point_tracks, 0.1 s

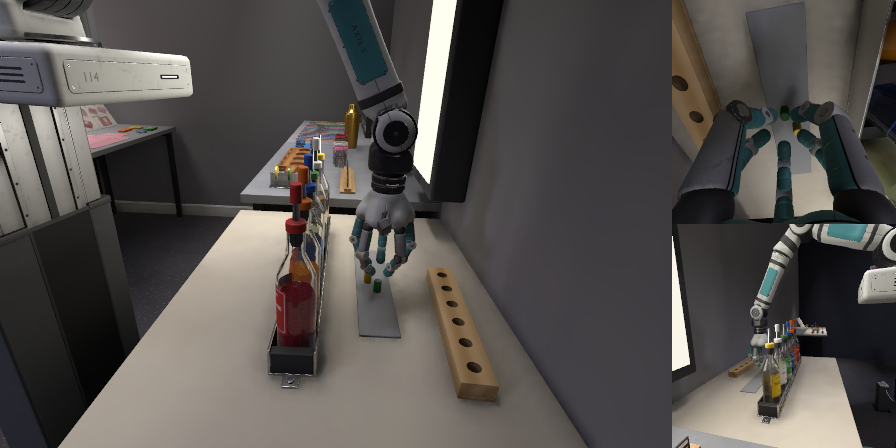R 86 76 684, -4 92 39, -45 -36 81, 35, tips 0 -25 146, 25 -8 147, 15 20 146, -15 21 146, -24 -8 146. Base. Camera 401, 4 -92 -39
0: (385.2, 203.9, 0.637)
1: (387.6, 269.2, 0.661)
2: (371.7, 256.2, 0.706)
3: (0.000, -0.025, 0.146)
4: (0.025, -0.008, 0.147)
5: (0.015, 0.020, 0.146)
6: (-0.015, 0.021, 0.146)
7: (-0.024, -0.008, 0.146)
base: (0.000, 0.000, 0.000)

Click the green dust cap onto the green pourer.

0: (384.9, 205.6, 0.638)
1: (387.3, 270.8, 0.663)
2: (371.5, 257.6, 0.708)
3: (0.000, -0.026, 0.146)
4: (0.024, -0.008, 0.147)
6: (-0.015, 0.021, 0.147)
